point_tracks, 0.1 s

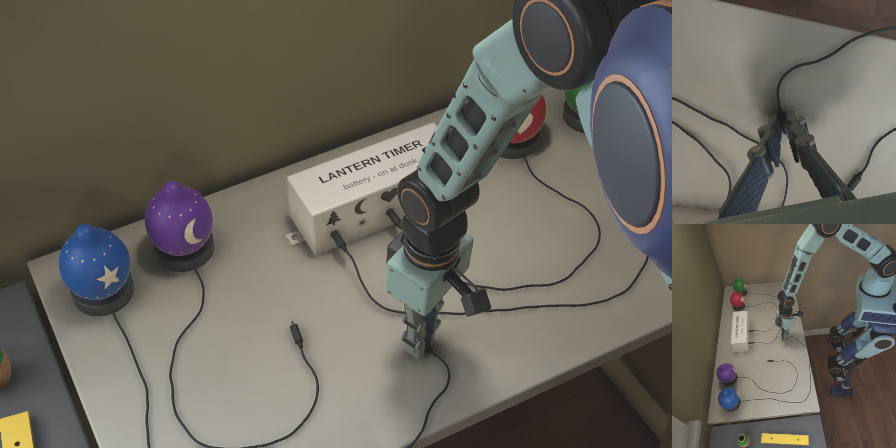R 107 146 1365, -1 64 77, -62 60 -51, 10. Base. Camera 1133, -3 -67 -74
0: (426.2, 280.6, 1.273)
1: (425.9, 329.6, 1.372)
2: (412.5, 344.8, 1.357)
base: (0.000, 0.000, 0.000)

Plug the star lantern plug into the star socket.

0: (426.3, 274.5, 1.267)
1: (424.0, 326.6, 1.364)
2: (414.7, 336.8, 1.354)
